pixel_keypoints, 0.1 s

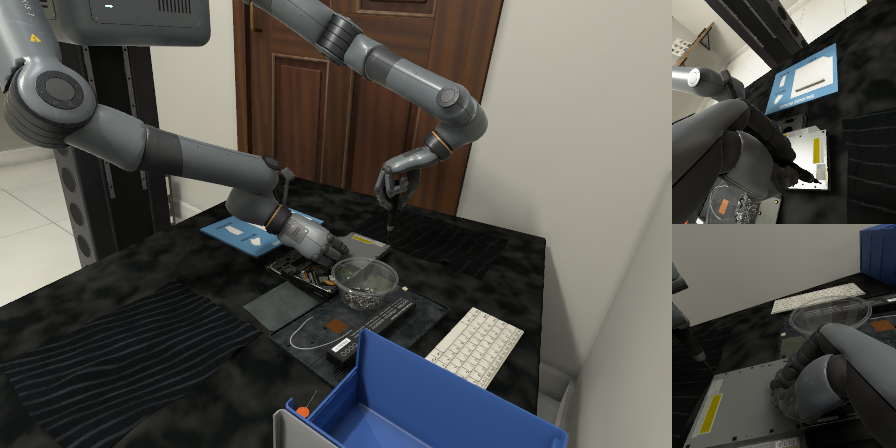R 10 57 862, 59 40 70, 58 39 -72, 0, tips 17 38 122, 24 50 125, 6 44 71, -13 40 63. L 128 -46 883, -13 92 38, 99 14 0, 7, tips 16 -34 123, 24 -57 124, 6 -59 124, -14 -43 56. Base. Camera 960, 7 -90 -44

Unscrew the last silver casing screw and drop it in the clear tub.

R468506501501537501506543501t498501500i500502500m500500501r500500500 L567387503561469502552467505t506465483i499518492m500520488r500500500 B500500500
